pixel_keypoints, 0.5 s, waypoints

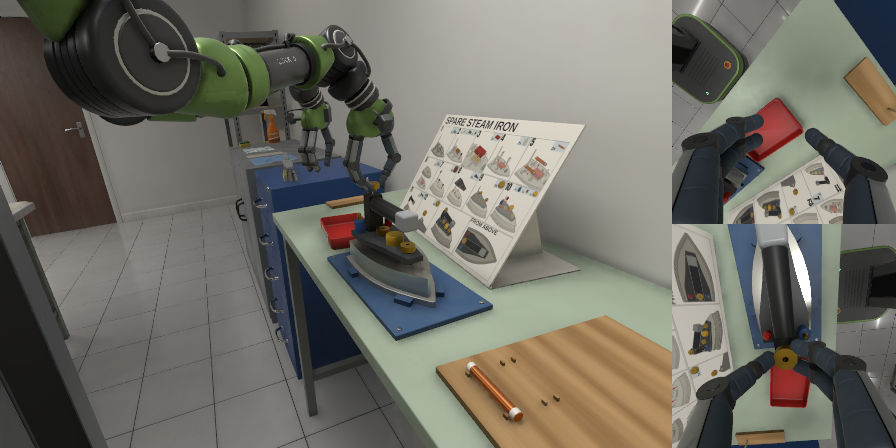R 72 -83 695, 8 94 34, -94 19 -29, 15, tips 0 -17 145, 12 15 147, -12 15 146. L -40 -157 921, 8 93 35, 52 -34 79, 45, tips 0 32 146, 12 -30 147, -12 -30 147. Base. Camera 344, -8 -93 -35

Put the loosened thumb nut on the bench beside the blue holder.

R540318448547418448538420454t500508497i500493497m500494498 L479336500491404503475412496t500500500i500500500m500500500 B500500500
